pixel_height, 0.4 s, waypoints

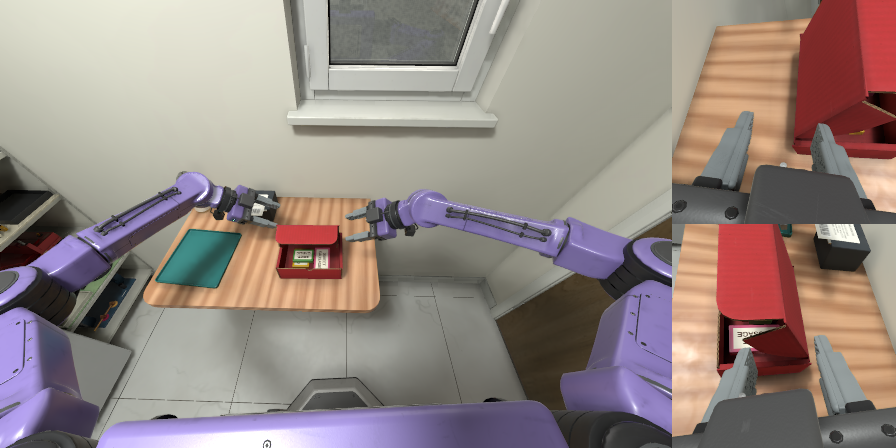R 44 495 400, -75 62 22, 0 -34 94, 54. L -191 518 467, 76 63 17, -5 31 -95, 55. Base. Camera 675, 0 77 64, 100 0 0

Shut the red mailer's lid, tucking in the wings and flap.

R338220217455509448500 L303211115470491536500 B500500500
